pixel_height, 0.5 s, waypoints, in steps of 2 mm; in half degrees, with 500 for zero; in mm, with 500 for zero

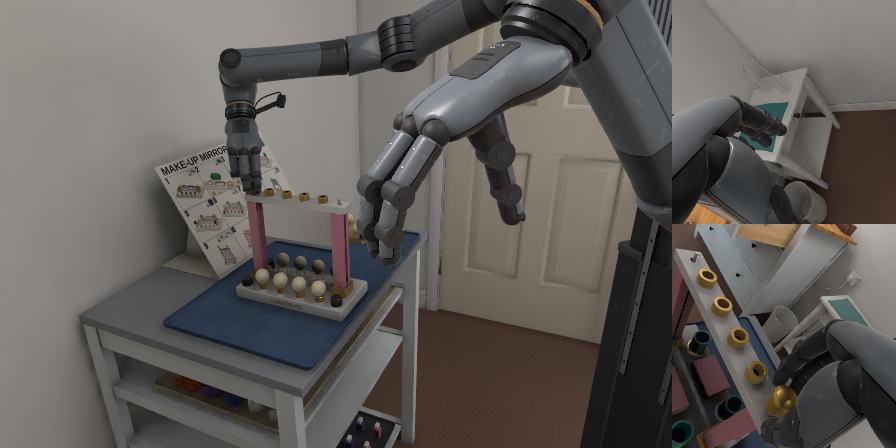R -187 314 999, 0 100 0, 10 0 -100, 30, tips 17 23 124, 26 70 125, 6 70 124, -13 41 66. L 79 147 354, 0 100 0, 96 0 28, 96, tips 17 13 122, 29 -106 123, 6 -107 125, -18 -107 121. Camera 1346, -2 38 92, 100 4 0

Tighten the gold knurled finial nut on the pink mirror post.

R253182515500500500475t500504500i499493500m500491500r500500500 L444219599
